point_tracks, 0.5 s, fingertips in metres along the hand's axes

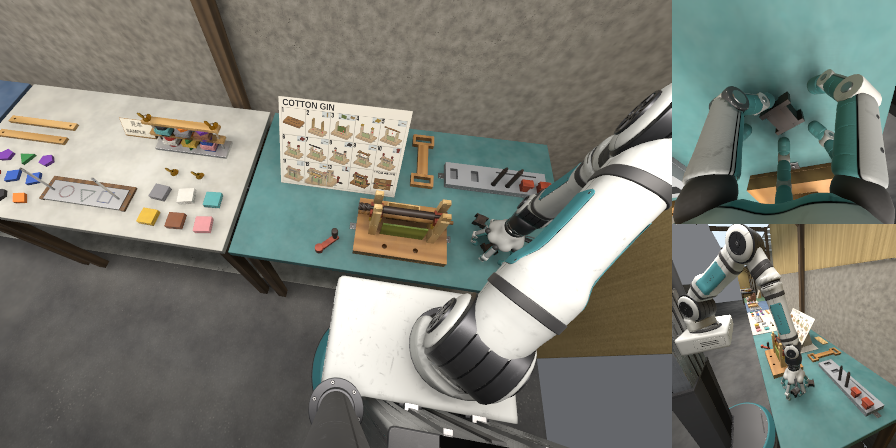R 502 78 961, 0 44 90, -98 17 -8, 61, tips 0 -32 148, 52 -16 147, 25 33 148, -25 34 148, -51 -16 147. Base. Camera 1723, 0 -43 -90
0: (508.1, 231.7, 0.853)
1: (500.2, 244.6, 0.964)
2: (477.0, 248.9, 0.958)
3 thumb: (0.000, -0.032, 0.148)
4 index: (0.052, -0.016, 0.147)
5 middle: (0.025, 0.033, 0.148)
6 ring: (-0.025, 0.034, 0.148)
7 little: (-0.051, -0.016, 0.147)
base: (0.000, 0.000, 0.000)

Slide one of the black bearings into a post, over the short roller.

0: (508.1, 231.7, 0.853)
1: (497.9, 245.0, 0.963)
2: (479.4, 248.5, 0.958)
3 thumb: (0.000, -0.025, 0.146)
4 index: (0.051, -0.016, 0.147)
5 middle: (0.018, 0.026, 0.147)
6 ring: (-0.018, 0.026, 0.147)
7 little: (-0.050, -0.016, 0.147)
